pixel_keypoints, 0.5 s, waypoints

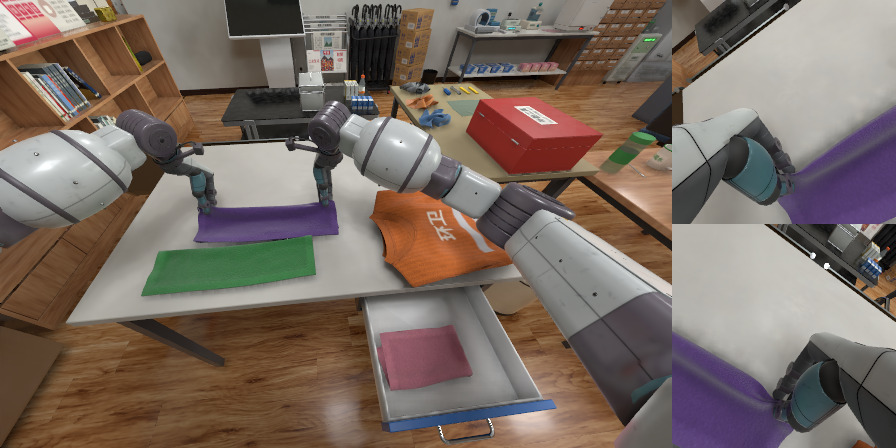R -37 -82 727, 4 89 45, -9 -44 89, 1, tips 21 41 154, 31 62 155, 5 62 153. L -400 -55 702, 4 90 44, 9 44 -90, 0, tips 21 -43 154, 31 -63 155, 5 -62 153. Base. Head -6 49. Camera 1348, 0 -66 -75

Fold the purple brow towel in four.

R485405546488459552488457539t503530489i498481491m501493497 L367414548376470548379467547t503469488i498519491m501506496 B500500500 E500500
